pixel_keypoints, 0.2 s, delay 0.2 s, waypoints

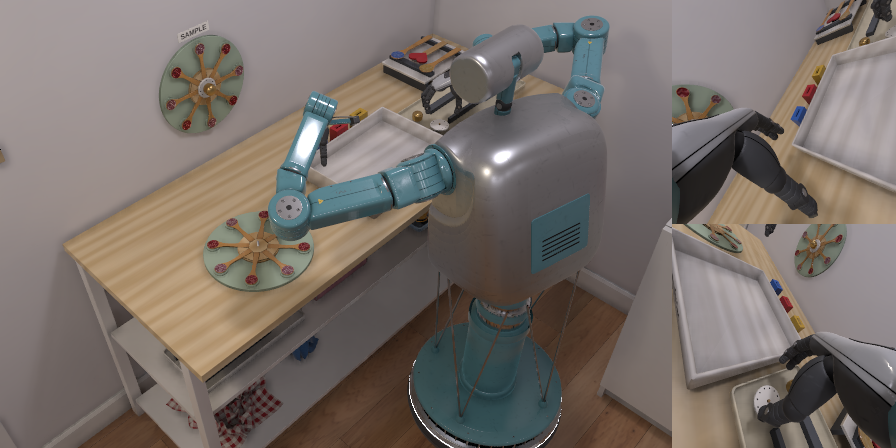R 317 -342 2132, 2 73 68, -99 -9 13, 69, tips 15 5 124, 24 89 125, 7 89 125. L -48 -198 1888, 2 73 68, 28 65 -71, 96, tips 15 12 123, 21 -106 124, 4 -106 125. Base. Camera 2120, -2 -73 -68

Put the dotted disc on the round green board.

R608275499621329499588326499t500500500i500500500m500501500 L479331499487407499475368499 B502481479
